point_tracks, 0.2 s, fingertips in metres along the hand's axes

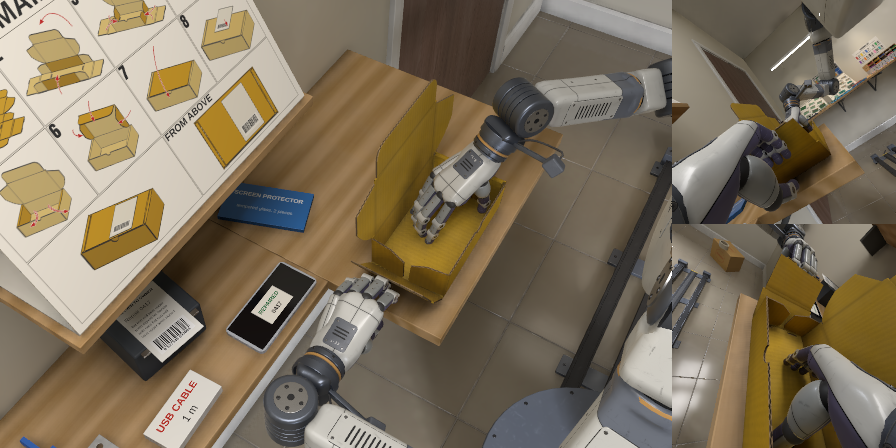R 198 -4 1232, -3 62 79, -85 40 -34, 96, tips 15 -11 122, 21 103 125, 4 103 125, -13 104 121, -27 101 104. L 69 128 1082, 39 -10 91, -34 91 25, 30, tips 15 -24 124, 21 -69 126, 4 -69 125, -12 -70 121, -27 -72 109. Base. Camera 1809, 0 -61 -79
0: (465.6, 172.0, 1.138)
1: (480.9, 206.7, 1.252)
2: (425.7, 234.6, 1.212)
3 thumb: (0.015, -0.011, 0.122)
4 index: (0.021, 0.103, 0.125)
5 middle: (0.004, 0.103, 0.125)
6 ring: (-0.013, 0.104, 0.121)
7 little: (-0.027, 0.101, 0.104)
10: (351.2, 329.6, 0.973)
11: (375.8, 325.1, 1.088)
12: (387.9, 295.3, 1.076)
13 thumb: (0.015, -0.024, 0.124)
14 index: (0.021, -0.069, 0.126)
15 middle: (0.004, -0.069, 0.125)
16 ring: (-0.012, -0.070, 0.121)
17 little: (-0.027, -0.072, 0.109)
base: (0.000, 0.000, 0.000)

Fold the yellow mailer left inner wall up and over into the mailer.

0: (464.2, 176.0, 1.146)
1: (478.0, 211.3, 1.258)
2: (428.5, 236.6, 1.223)
3 thumb: (0.017, -0.006, 0.123)
5 middle: (0.004, 0.102, 0.126)
7 little: (-0.028, 0.102, 0.103)
10: (362.5, 308.4, 0.985)
11: (385.3, 307.0, 1.101)
12: (397.4, 277.5, 1.089)
14 index: (0.021, -0.069, 0.125)
15 middle: (0.004, -0.068, 0.125)
